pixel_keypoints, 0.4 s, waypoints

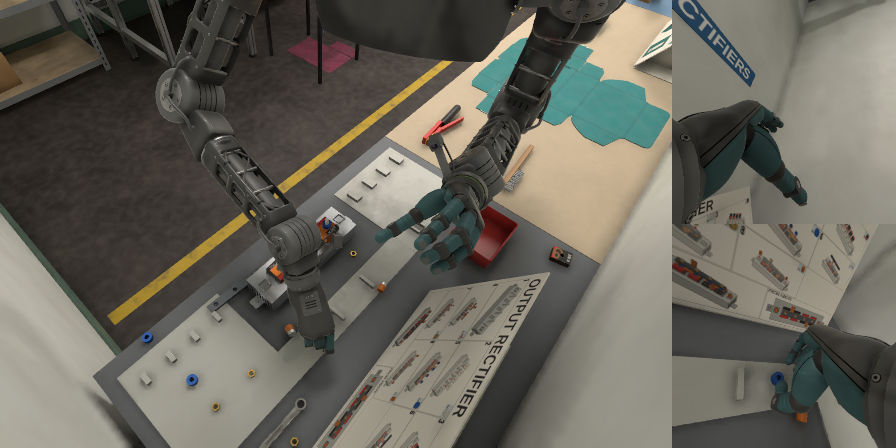R -32 218 808, -3 59 81, 32 77 -55, 17, tips 17 24 107, 17 69 108, 6 44 74, -10 40 66. L 81 21 493, -82 52 -21, -29 -7 96, 96, tips 15 12 123, 21 -106 124, 4 -106 125, -13 -107 122. Base. Camera 805, 3 -58 -81

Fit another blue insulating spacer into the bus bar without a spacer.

R483631530481652528487681524t500500500i500500500m500500500r500500500 Lm500500500 B500500500
